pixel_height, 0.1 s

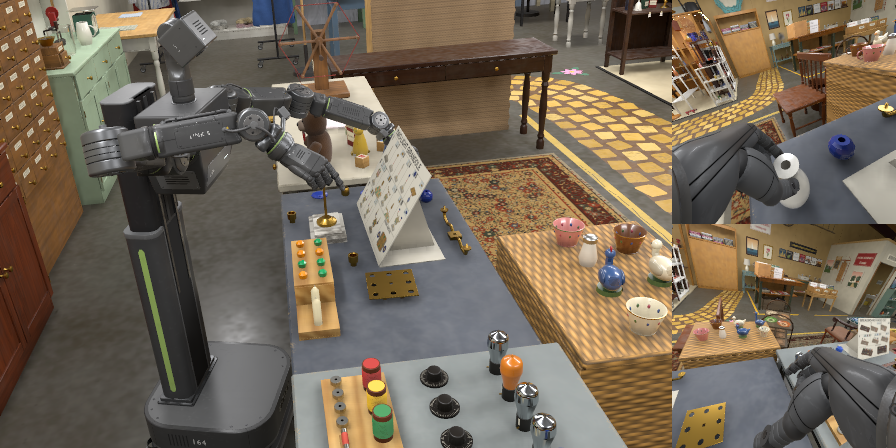R -63 562 1282, 28 87 39, 81 0 -58, 53, tips 12 -5 104, 12 84 105, 5 37 62, -8 34 55, -18 33 50. L 200 890 2086, 4 89 -45, -100 0 -10, 10, tips 12 -25 104, 12 -59 105, 6 -37 58, -8 -34 52, -18 -33 47. Base. Camera 961, -3 46 89, 100 7 0

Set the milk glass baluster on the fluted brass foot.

R323182399500500500501t500500500i499499500m500500499l500501499 L409154127500500500490t504476490i504525491m500500498r500500498l501499499 B500500500
